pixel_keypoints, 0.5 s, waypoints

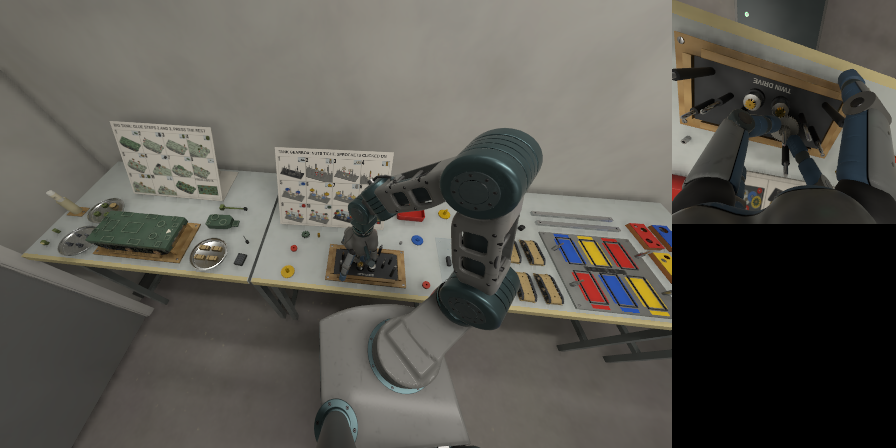R 76 107 775, 0 58 82, -83 -46 33, 19, tips 0 -18 157, 98 0 156, 0 19 157, -97 0 156. Base. Camera 756, 0 -58 -82

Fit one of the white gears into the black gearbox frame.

R524517500527550498515540502t500495500i526500483m500505500r474500482
